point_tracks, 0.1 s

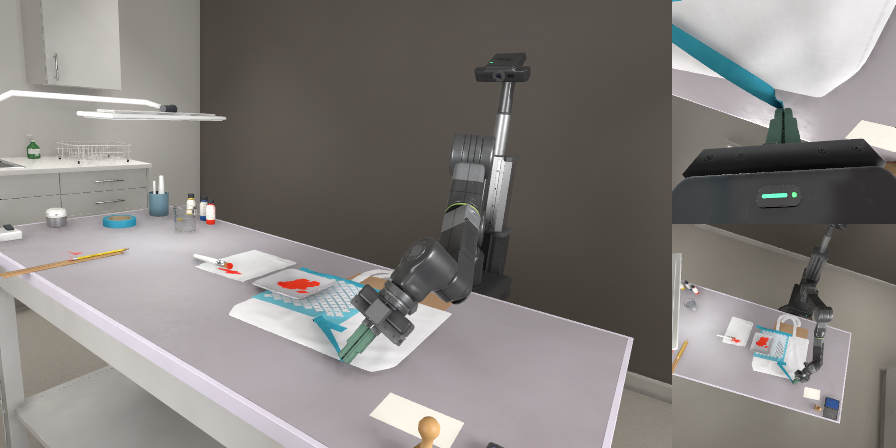R 20 237 819, -67 74 -6, 68 58 -45, 1. Camera 450, 7 -97 -23
0: (390.1, 303.9, 0.826)
1: (342.2, 349.7, 0.824)
2: (350.4, 358.1, 0.814)

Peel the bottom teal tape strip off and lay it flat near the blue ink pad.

0: (392.1, 306.9, 0.813)
1: (344.0, 354.4, 0.808)
2: (351.8, 362.2, 0.799)
